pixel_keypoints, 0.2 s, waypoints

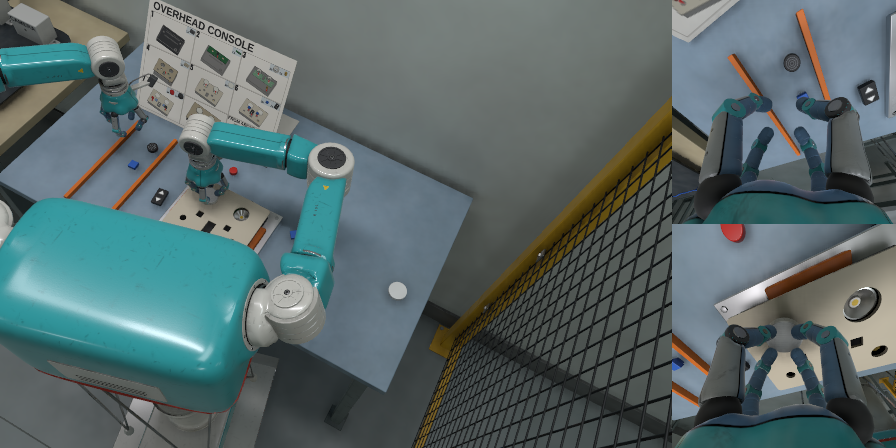R -313 -81 1283, -11 49 86, -9 86 -50, 27, tips 0 -20 123, 20 0 123, 0 20 123, -20 0 123. L -519 -248 1297, -13 50 86, 98 20 3, 40, tips 0 27 123, 26 0 123, 0 -27 123, -26 0 123. Base. Camera 1166, 12 -49 -86

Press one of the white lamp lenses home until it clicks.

R367408502376438504371464501t500500500i500500500m500501500r499500500 L281299500t500500500i500500500m500500500r500500500 B500500500
